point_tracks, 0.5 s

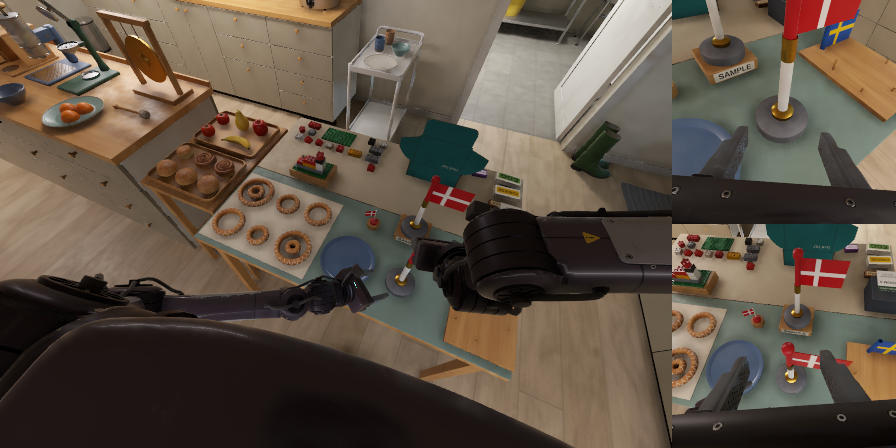R 202 39 523, 12 -18 98, 98 15 -10, 70. L 118 176 752, 75 1 67, 44 74 -51, 70. Base. Camera 845, 0 -56 -83
0: (453.3, 261.4, 0.406)
1: (411.7, 238.9, 0.528)
2: (456.8, 245.8, 0.519)
10: (346.0, 289.8, 0.672)
11: (383.7, 296.8, 0.729)
12: (367.6, 270.3, 0.774)
base: (0.000, 0.000, 0.000)

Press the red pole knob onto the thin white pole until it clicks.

done
